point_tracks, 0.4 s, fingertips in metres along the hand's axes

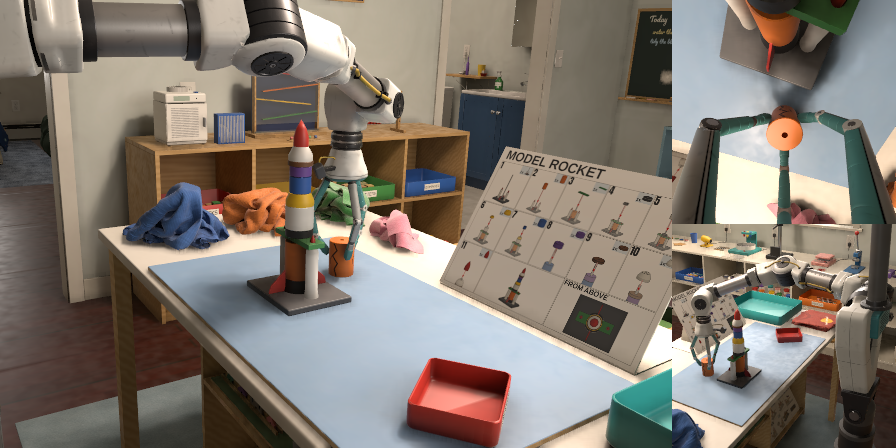R 11 52 1269, -4 96 27, -38 -26 88, 45, tips 0 -28 199, 25 15 199, -25 15 199. Camera 456, 4 -96 -27
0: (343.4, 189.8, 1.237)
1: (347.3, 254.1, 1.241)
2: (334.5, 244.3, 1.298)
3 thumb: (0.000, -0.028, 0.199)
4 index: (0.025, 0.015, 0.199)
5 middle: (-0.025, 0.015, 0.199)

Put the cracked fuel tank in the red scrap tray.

0: (346.2, 186.6, 1.231)
1: (348.5, 250.1, 1.241)
2: (338.6, 242.6, 1.285)
3 thumb: (0.000, -0.015, 0.196)
4 index: (0.009, 0.005, 0.195)
5 middle: (-0.009, 0.004, 0.194)
